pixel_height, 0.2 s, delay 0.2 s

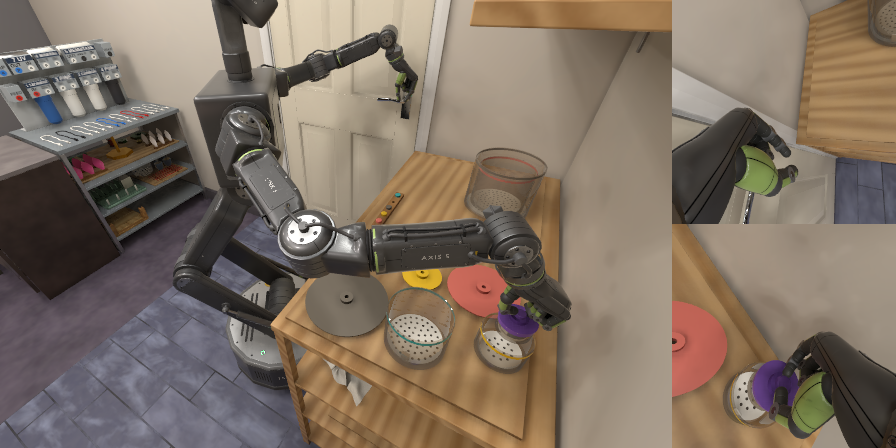R 331 503 343, -8 100 2, 99 8 -9, 7, tips 18 31 107, 18 61 108, 6 45 62, -10 42 56, -22 42 51. L 253 375 1264, -17 99 -2, -98 -17 -10, 3, tips 15 -33 124, 16 -60 126, 7 -43 74, -10 -40 66, -21 -39 60. Base. Camera 635, -2 62 78, 100 3 0

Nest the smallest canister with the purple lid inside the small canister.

R510329091500500500493t499508495i502490494m500499501r500500500l501499501 L402097260500500500501t500501500i500500500m499500500r500500500l500500500 B500500500
